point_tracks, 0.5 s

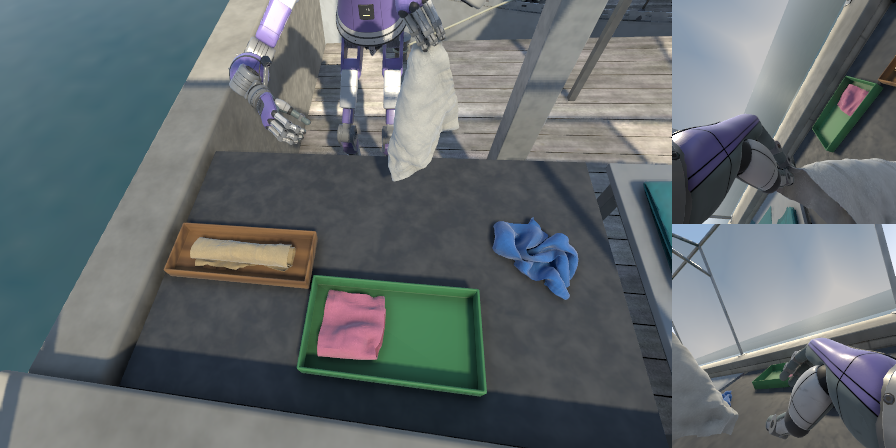R -87 -256 928, 89 42 18, -15 64 -75, 50, tips 15 15 124, 21 80 125, 4 80 125, -13 80 121. L 176 -352 684, 55 62 56, 20 -74 64, 0, tips 14 -40 124, 22 -49 125, 3 -46 125, -13 -47 122. Base. Camera 1647, -11 -52 -85
0: (259.6, 103.5, 0.906)
1: (304.8, 120.0, 0.955)
2: (298.9, 131.5, 0.902)
3: (0.015, 0.015, 0.124)
4: (0.021, 0.080, 0.125)
5: (0.004, 0.080, 0.125)
6: (-0.013, 0.080, 0.121)
10: (398.2, -21.5, 0.617)
11: (426.2, 39.0, 0.690)
12: (425.9, 43.3, 0.677)
13: (0.014, -0.040, 0.124)
14: (0.022, -0.049, 0.125)
15: (0.003, -0.046, 0.125)
16: (-0.013, -0.047, 0.122)
base: (0.000, 0.000, 0.000)

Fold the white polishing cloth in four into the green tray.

0: (287.8, 83.7, 0.936)
1: (330.4, 105.0, 0.967)
2: (320.0, 114.6, 0.914)
3: (0.015, 0.012, 0.124)
4: (0.021, 0.081, 0.125)
5: (0.004, 0.081, 0.125)
6: (-0.013, 0.081, 0.121)
10: (382.2, -13.0, 0.608)
11: (413.1, 43.6, 0.687)
12: (414.6, 47.9, 0.674)
13: (0.018, -0.067, 0.112)
14: (0.019, -0.033, 0.118)
15: (0.005, -0.039, 0.121)
